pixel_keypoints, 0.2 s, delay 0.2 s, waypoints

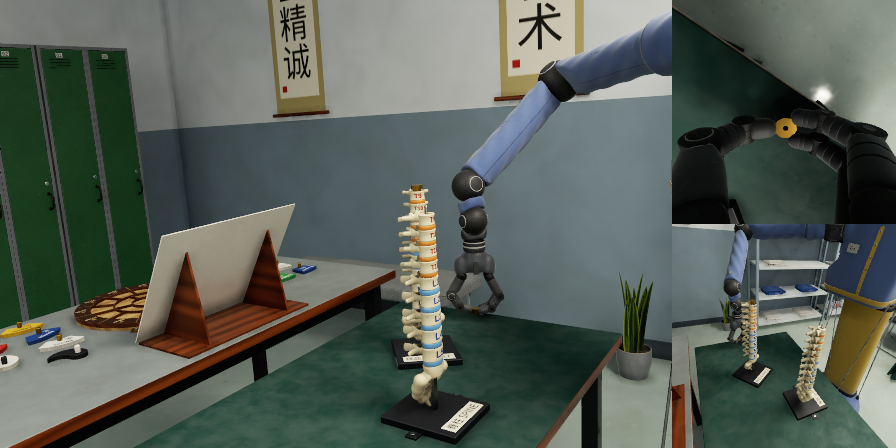R 394 247 1730, 7 98 18, 99 -4 -15, 15, tips 0 -20 158, 15 17 160, -15 16 160. Base. Camera 596, -7 -98 -18

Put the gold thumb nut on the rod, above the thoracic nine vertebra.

R637558491635619490642619491t500503499i500496498m500498499 B500500500
